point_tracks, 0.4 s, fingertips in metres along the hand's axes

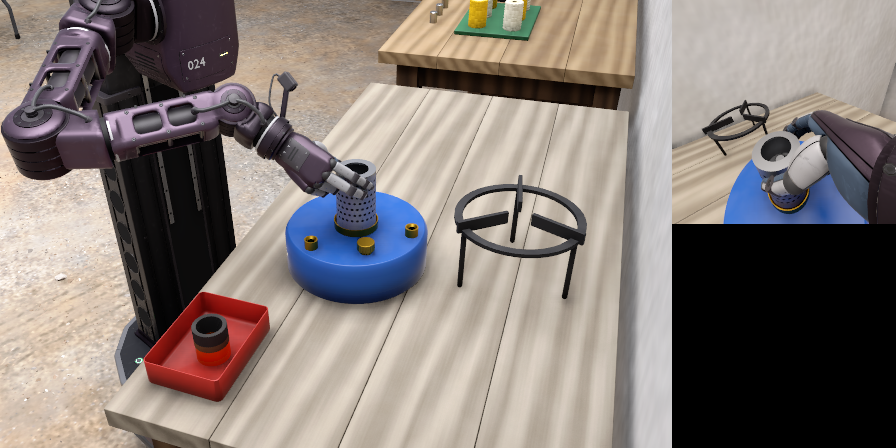R 26 -67 1040, 72 33 61, 42 50 -76, 53, tips 13 7 105, 20 73 106, 5 73 105, -9 36 47, -18 35 42. Base. Camera 1474, -3 -83 -55
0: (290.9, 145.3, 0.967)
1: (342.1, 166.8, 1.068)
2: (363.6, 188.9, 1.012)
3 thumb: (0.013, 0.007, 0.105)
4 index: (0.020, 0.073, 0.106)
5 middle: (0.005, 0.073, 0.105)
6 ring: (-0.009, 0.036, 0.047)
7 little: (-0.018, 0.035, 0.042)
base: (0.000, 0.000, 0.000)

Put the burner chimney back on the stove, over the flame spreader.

0: (291.2, 146.9, 0.969)
1: (344.4, 170.5, 1.064)
2: (361.4, 188.1, 1.020)
3 thumb: (0.014, 0.018, 0.104)
4 index: (0.020, 0.068, 0.105)
5 middle: (0.005, 0.067, 0.105)
